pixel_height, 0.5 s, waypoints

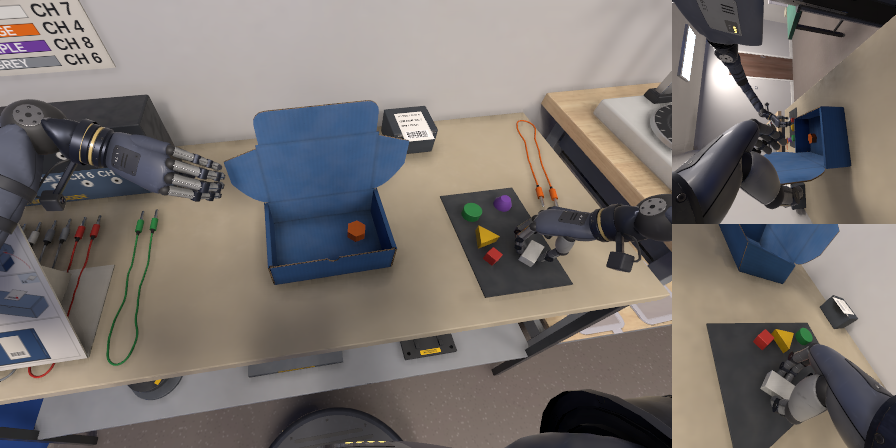R 417 597 362, 0 100 0, -75 0 66, 25, tips 15 26 124, 24 66 125, 7 65 126, -10 41 60, -21 41 54. L -235 417 392, 54 69 48, -76 15 63, 65, tips 15 -7 124, 21 -87 126, 4 -87 126, -13 -87 122, -28 -89 109. Camera 616, 0 81 59, 100 0 0

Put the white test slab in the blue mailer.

R524235068500504500485t501507499i499498500m499497498r500501499l500500500 L200182199500500500501t500500500i500500500m500500500r500500500l500500500
